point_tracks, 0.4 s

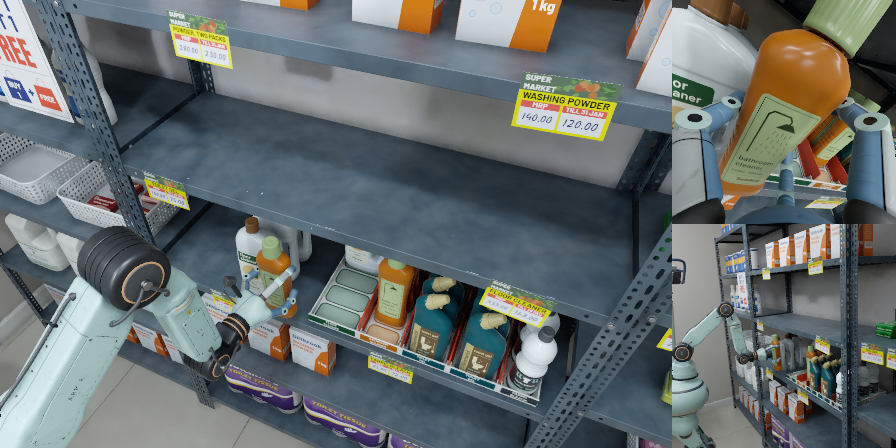R -131 125 1149, 53 -60 60, 85 37 -38, 91, tips 0 -54 148, 42 32 147, -44 30 147. Base. Camera 1071, 0 -72 -69
0: (247.7, 311.6, 1.077)
1: (261.5, 266.3, 1.170)
2: (299.1, 285.6, 1.128)
3: (0.000, -0.054, 0.148)
4: (0.042, 0.032, 0.147)
5: (-0.044, 0.030, 0.147)
base: (0.000, 0.000, 0.000)

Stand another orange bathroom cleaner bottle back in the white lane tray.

0: (290.2, 317.6, 1.050)
1: (303.5, 271.9, 1.140)
2: (338.2, 289.2, 1.103)
3: (0.000, -0.024, 0.144)
4: (0.033, 0.013, 0.146)
5: (-0.033, 0.014, 0.145)
